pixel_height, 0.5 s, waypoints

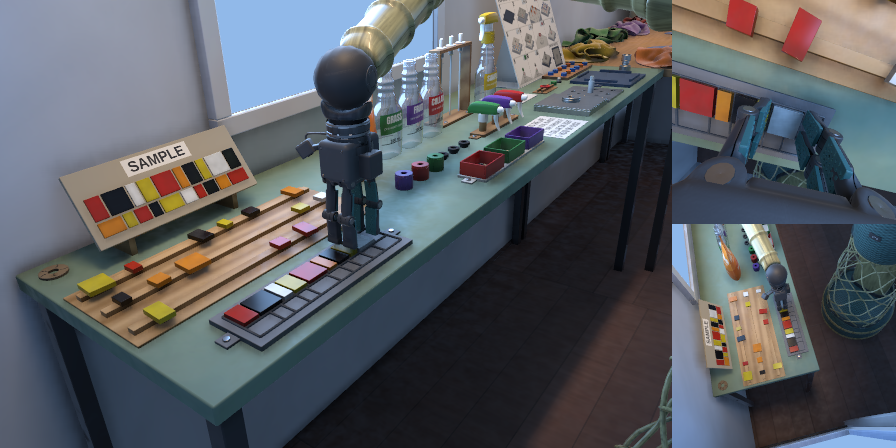R 2 377 782, 0 100 0, 64 0 77, 45. Camera 414, -3 43 90, 100 7 0

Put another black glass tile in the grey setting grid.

R231212058500494500487
